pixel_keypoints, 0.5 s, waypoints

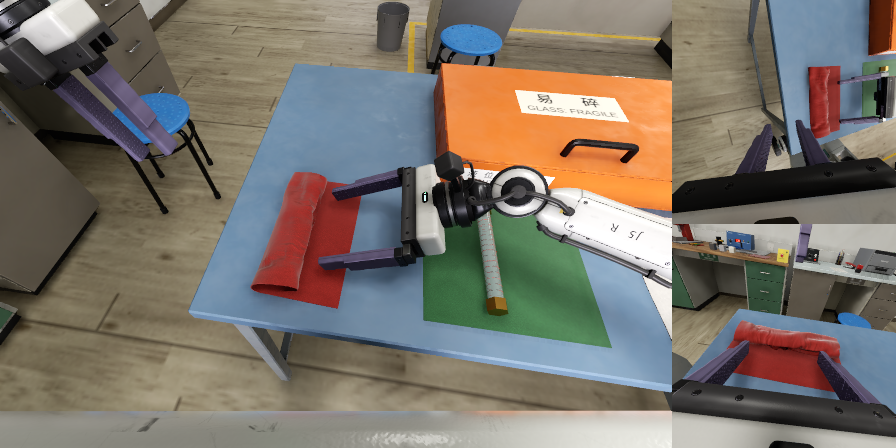R -1 3 508, -88 17 45, 14 -81 57, 127. L -258 -108 439, 34 58 74, 93 -8 -36, 44. Base. Head 0 55. Camera 458, 0 -57 -82

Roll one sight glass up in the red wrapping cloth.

R575487507498567514510457511 L233262501333377500300389500 B500500500
